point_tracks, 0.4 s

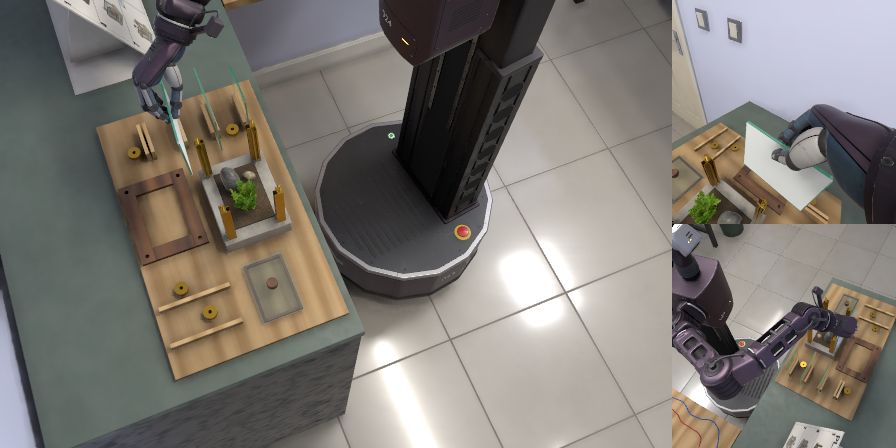R -259 -172 1098, 17 77 62, -84 44 -32, 0, tips 13 33 104, 17 46 105, 3 43 105, -11 40 103, -24 41 92. Base. Camera 2066, 2 -42 -91
0: (143.4, 42.0, 1.024)
1: (175.0, 110.6, 1.101)
2: (163.3, 115.6, 1.095)
3: (0.013, 0.033, 0.104)
4: (0.017, 0.046, 0.105)
5: (0.003, 0.043, 0.105)
6: (-0.011, 0.040, 0.103)
7: (-0.024, 0.041, 0.092)
base: (0.000, 0.000, 0.000)

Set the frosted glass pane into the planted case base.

0: (171.6, 62.7, 0.994)
1: (202.1, 131.7, 1.071)
2: (190.2, 137.0, 1.065)
3: (0.013, 0.043, 0.101)
4: (0.017, 0.041, 0.103)
5: (0.003, 0.041, 0.104)
6: (-0.011, 0.038, 0.102)
